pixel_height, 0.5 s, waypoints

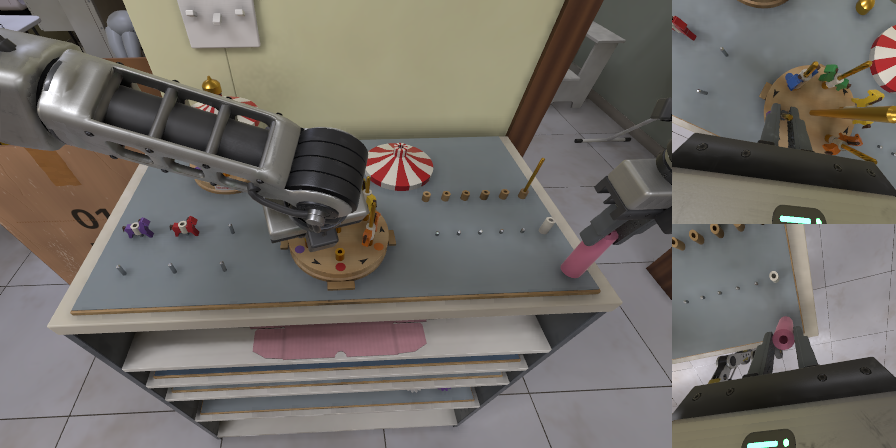R 351 329 277, -1 98 18, 100 0 5, 27. L -40 355 312, -15 87 48, 95 0 30, 12. Base. Head -2 48. Camera 432, 0 74 67, 100 0 0

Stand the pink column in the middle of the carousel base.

R564197156500500500490 L308229072500500500511 B500500500 E499500
